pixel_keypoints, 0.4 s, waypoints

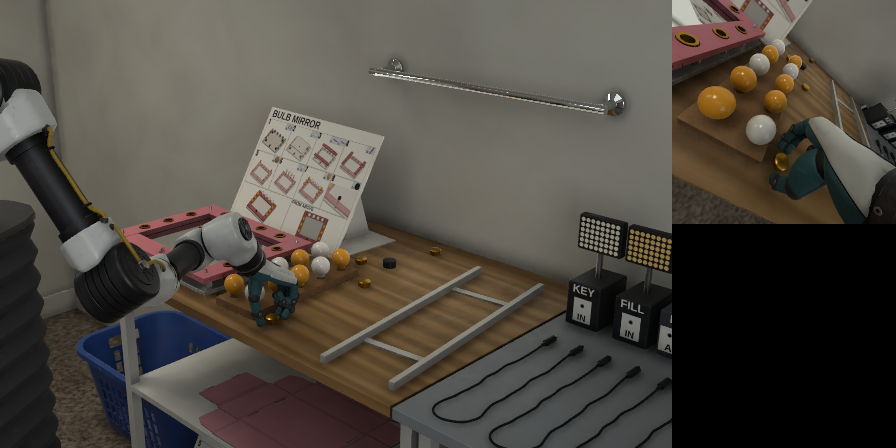R -125 177 1778, 0 94 33, 73 -23 65, 38, tips 15 21 125, 23 73 126, 6 73 125, -10 40 66, -21 39 59. Base. Camera 779, -1 -94 -34

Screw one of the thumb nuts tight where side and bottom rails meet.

R433549500426639502443629498t500507500i500494500m500495500r500500500l500500500 B500500500
